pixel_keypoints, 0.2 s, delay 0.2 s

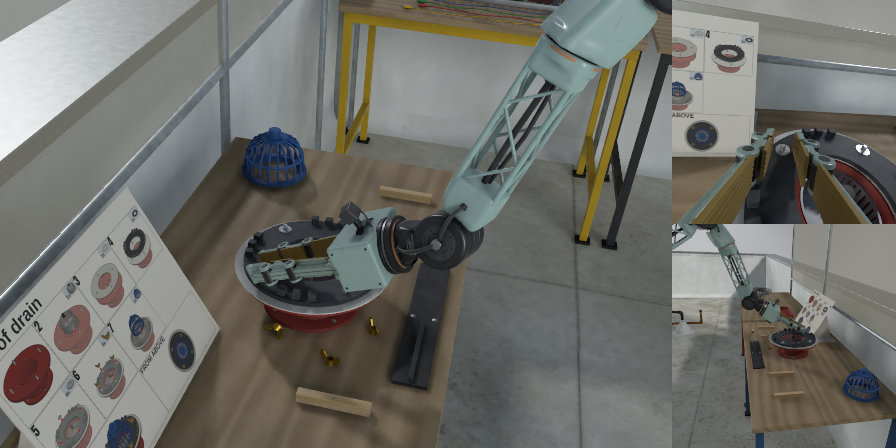R -117 70 1348, -84 15 52, 39 -50 78, 32. Base. Camera 931, 5 -83 -55

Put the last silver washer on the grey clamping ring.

R490526489424553490438529490 B500500500
